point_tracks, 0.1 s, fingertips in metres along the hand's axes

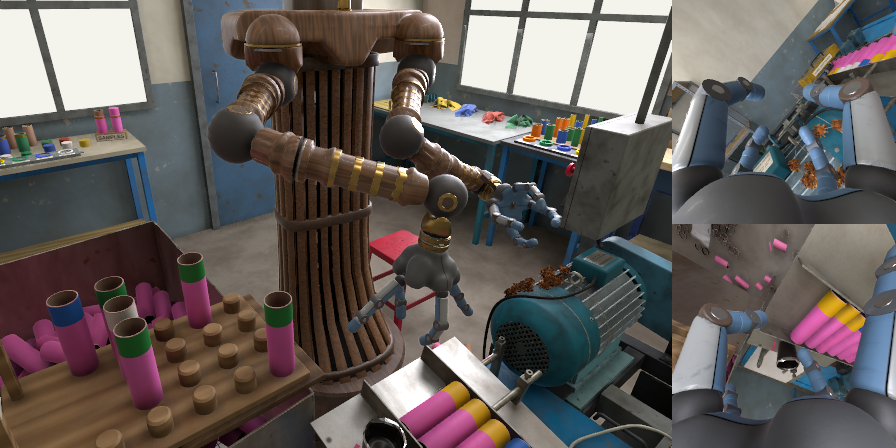R 161 209 926, -15 92 36, 40 39 -83, 69, tips 0 -44 178, 143 0 161, 0 44 179, -143 0 159. L 512 0 1136, 20 45 -87, -98 8 -18, 79, tips 0 50 179, 49 0 179, 0 -49 179, -49 0 179. Base. Camera 1598, 1 -89 -45
0: (424.8, 272.5, 0.882)
1: (400.9, 311.3, 0.963)
2: (424.4, 336.0, 0.889)
3 thumb: (0.000, -0.044, 0.178)
4 index: (0.143, 0.000, 0.161)
5 middle: (0.000, 0.044, 0.179)
6 ring: (-0.143, 0.000, 0.159)
10: (509.5, 203.7, 1.241)
11: (517.4, 224.5, 1.127)
12: (552.3, 221.3, 1.145)
13 thumb: (0.000, 0.050, 0.179)
14 index: (0.049, 0.000, 0.179)
15 middle: (0.000, -0.049, 0.179)
16 ring: (-0.049, 0.000, 0.179)
base: (0.000, 0.000, 0.000)

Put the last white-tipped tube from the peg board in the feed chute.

0: (408.3, 256.8, 0.855)
1: (388.5, 296.6, 0.941)
2: (405.5, 322.3, 0.863)
3 thumb: (0.000, -0.045, 0.178)
4 index: (0.146, 0.000, 0.158)
5 middle: (0.000, 0.045, 0.179)
6 ring: (-0.146, 0.000, 0.158)
10: (509.3, 203.8, 1.241)
11: (517.2, 224.7, 1.127)
12: (552.0, 221.4, 1.145)
14 index: (0.050, 0.000, 0.179)
